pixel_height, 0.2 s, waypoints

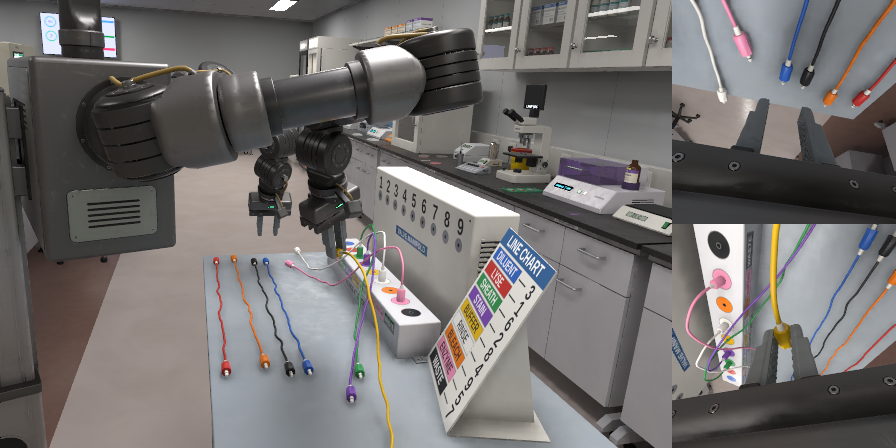R 14 305 976, 14 93 34, -71 33 -62, 15. L -172 409 1445, -11 90 43, -97 0 -24, 32. Base. Camera 519, 1 25 97, 100 -5 0

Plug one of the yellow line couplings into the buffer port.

R340243215496487485485 L266230111 B500500500
